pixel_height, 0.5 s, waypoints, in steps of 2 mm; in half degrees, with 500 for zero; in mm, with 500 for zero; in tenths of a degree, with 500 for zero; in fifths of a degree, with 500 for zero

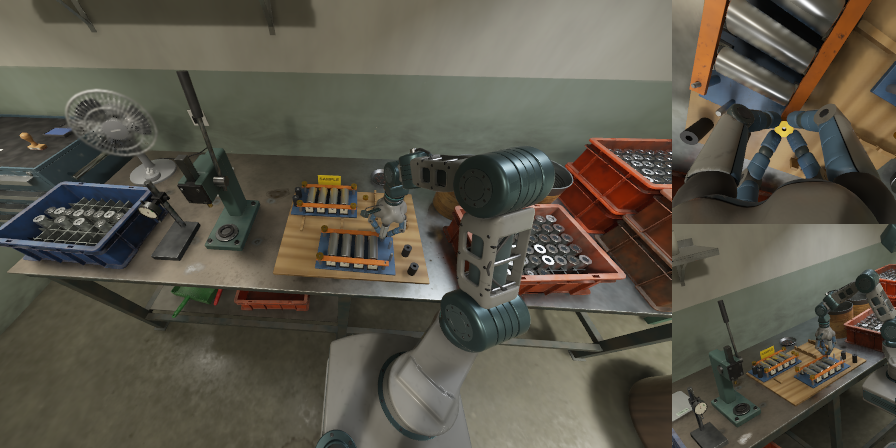R 176 643 498, 0 100 0, 38 0 93, 19, tips 0 -19 156, 19 0 156, 0 19 157, -19 0 156. Base. Head 4 50. Camera 1542, 0 77 64, 100 0 0

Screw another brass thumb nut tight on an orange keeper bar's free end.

R384230450501637500485t500513493i480500488m500478488r520500488 B500500500
